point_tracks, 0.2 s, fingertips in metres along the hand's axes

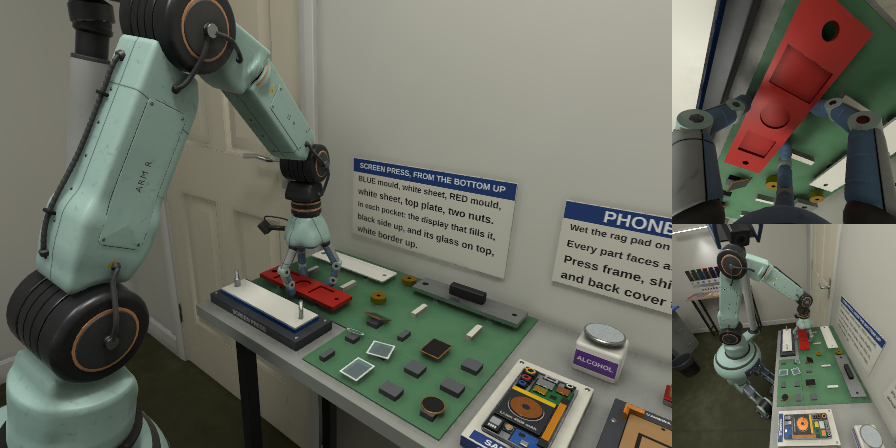R -58 120 898, 0 94 33, 67 -25 70, 70, tips 0 -48 147, 34 22 146, -34 22 146. Base. Camera 422, 0 -94 -33
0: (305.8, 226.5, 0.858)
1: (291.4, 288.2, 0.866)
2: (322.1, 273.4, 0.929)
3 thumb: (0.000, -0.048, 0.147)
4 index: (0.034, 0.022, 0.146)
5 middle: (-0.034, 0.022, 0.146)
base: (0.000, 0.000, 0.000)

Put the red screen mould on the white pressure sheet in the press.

0: (301.8, 214.3, 0.841)
1: (290.1, 276.2, 0.854)
2: (316.3, 264.2, 0.907)
3 thumb: (0.000, -0.037, 0.146)
4 index: (0.031, 0.015, 0.145)
5 middle: (-0.030, 0.014, 0.145)
